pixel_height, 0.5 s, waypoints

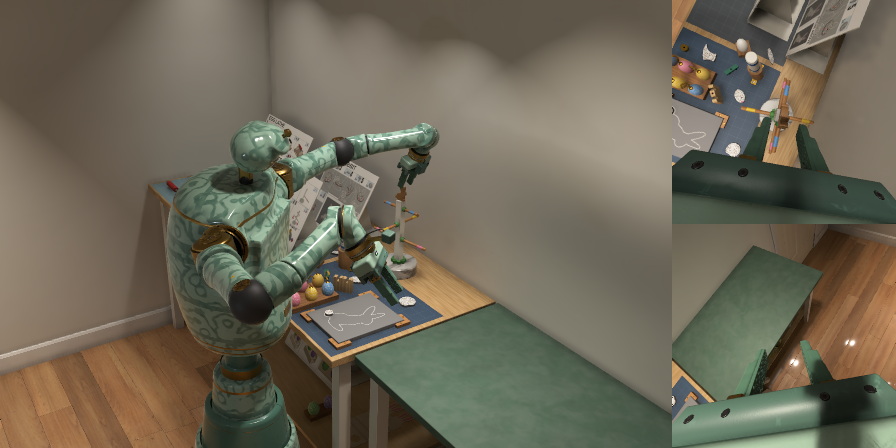R 137 900 1516, 59 80 -14, -24 1 -97, 46. L 244 1010 2456, -25 92 30, 74 -2 68, 36. Base. Camera 1368, 0 43 90, 100 0 0

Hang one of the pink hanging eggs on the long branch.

R394293468 L405179369500500500500 B500500500
